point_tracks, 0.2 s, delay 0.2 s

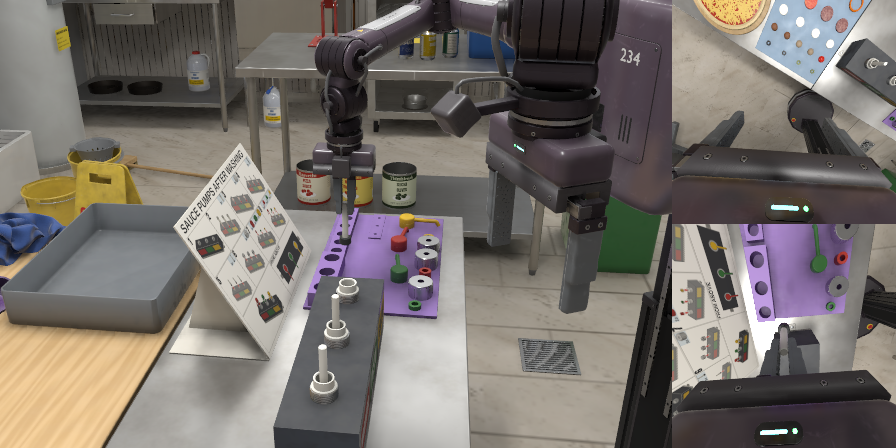R 17 -32 1379, 2 90 44, 99 6 -15, 10. L 170 32 624, 2 90 44, -29 -41 86, 110. Base. Camera 1601, -2 -90 -44
0: (343.3, 146.3, 1.327)
1: (336.1, 205.6, 1.382)
2: (352.0, 206.5, 1.377)
10: (547.7, 126.8, 0.571)
11: (496.0, 228.8, 0.680)
12: (576.7, 298.8, 0.568)
base: (0.000, 0.000, 0.000)

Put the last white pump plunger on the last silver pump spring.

0: (345.2, 162.2, 1.233)
1: (340.5, 225.4, 1.287)
2: (351.9, 226.0, 1.283)
10: (547.8, 126.1, 0.571)
11: (496.0, 228.1, 0.679)
12: (576.7, 298.2, 0.567)
